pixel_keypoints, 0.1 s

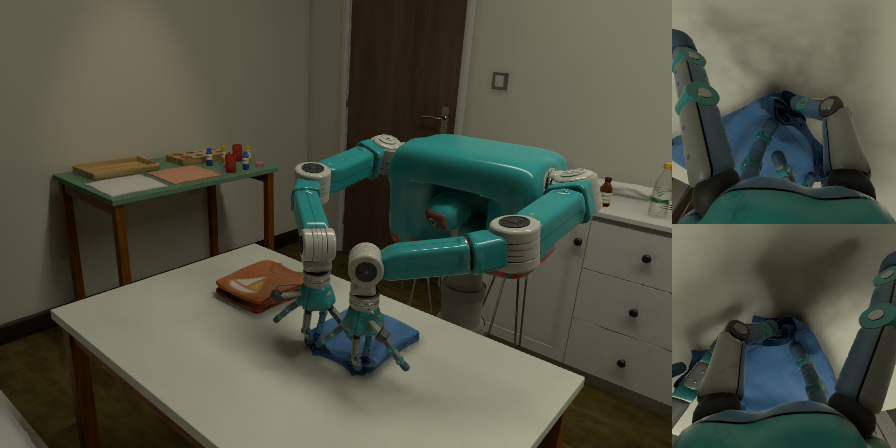R -48 244 1188, -5 94 33, 41 -28 87, 22, tips 0 -18 123, 96 0 109, 0 18 123, -96 0 109. L 53 278 1103, -2 94 34, -40 31 -86, 23, tips 0 18 124, 93 0 111, 0 -18 124, -96 0 109. Base. Camera 655, 3 -94 -33

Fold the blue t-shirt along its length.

R477591496469673490479659495t500500500i500500500m500500500r500500500 L525625496518710494524697490t500500500i504500496m500500500r500500500
